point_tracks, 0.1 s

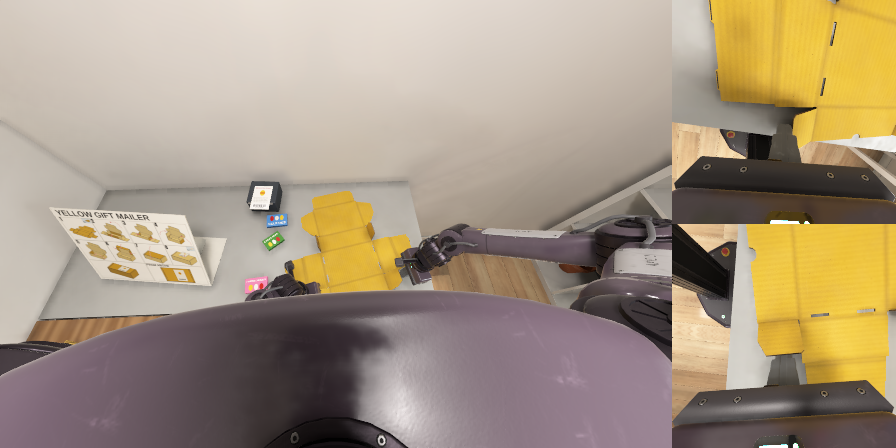R 237 184 809, -23 50 83, -24 -86 45, 0. L -80 256 772, 24 40 89, 94 -32 -11, 0. Base. Camera 841, 0 -46 -89
0: (418.7, 262.3, 0.709)
1: (401.6, 276.7, 0.805)
2: (399.5, 271.4, 0.814)
10: (298.4, 293.1, 0.665)
11: (314.4, 296.3, 0.771)
12: (309.0, 298.0, 0.773)
base: (0.000, 0.000, 0.000)

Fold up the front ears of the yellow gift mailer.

0: (416.3, 261.7, 0.698)
1: (398.5, 276.6, 0.792)
2: (396.4, 271.1, 0.801)
10: (301.7, 290.9, 0.657)
11: (318.5, 294.4, 0.761)
12: (313.1, 296.2, 0.764)
